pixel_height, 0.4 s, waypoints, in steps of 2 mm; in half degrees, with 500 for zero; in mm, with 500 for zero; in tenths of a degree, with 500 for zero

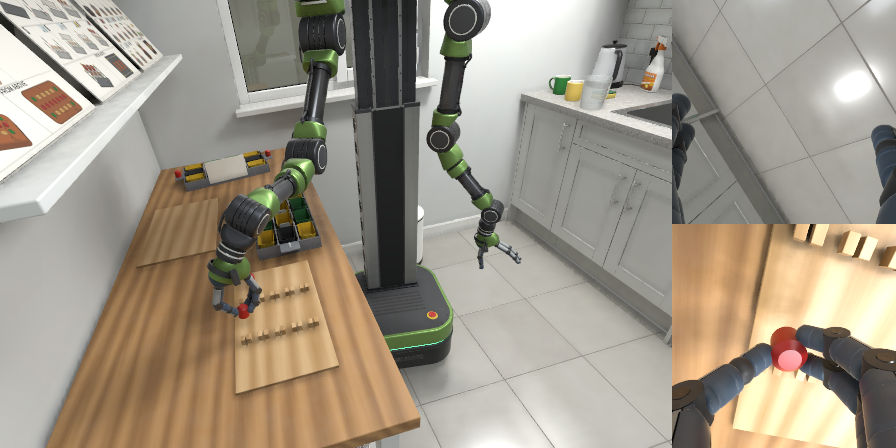R -285 607 638, 0 100 0, 83 1 56, 15, tips 0 -15 144, 12 17 146, -12 17 147. L 563 987 1191, 44 87 -24, -75 50 43, 126, tips 0 75 145, 12 -74 147, -12 -74 147. Base. Camera 1539, -5 53 85, 100 10 0

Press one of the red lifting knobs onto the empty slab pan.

R266253485498500503485t500522490i500480491m500479491 L498261276500500500500 B500500500
